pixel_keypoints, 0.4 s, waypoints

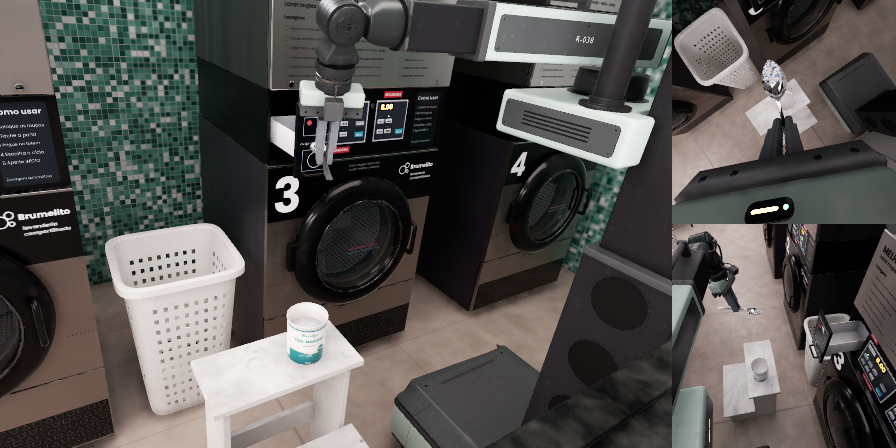R -23 -132 898, -12 75 65, 98 0 18, 7. Camera 1331, 8 -90 -43

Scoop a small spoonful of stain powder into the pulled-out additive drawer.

R495299492483385493493386492
